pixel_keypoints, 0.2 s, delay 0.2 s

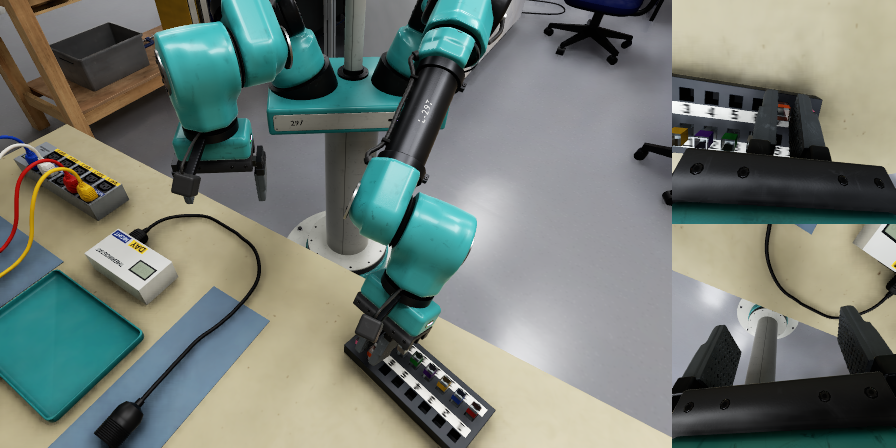R -162 -53 624, -1 69 73, -100 4 -5, 94. L 54 171 590, -35 83 43, -69 -54 49, 15. Camera 1412, 1 -69 -73

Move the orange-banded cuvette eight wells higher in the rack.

L572586508531677501542692514
